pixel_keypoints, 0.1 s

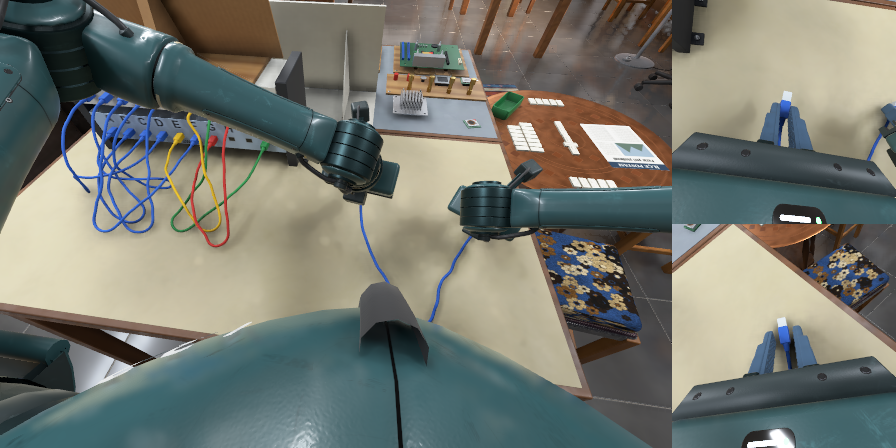R 297 -17 576, 46 2 89, 76 50 -40, 26. L 56 -72 544, 18 5 98, 95 25 -19, 13. Base. Head 8 52. Camera 459, 0 -62 -79

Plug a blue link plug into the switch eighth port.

R647483505642484496652492513 L522420502534443504523440500 B500500500
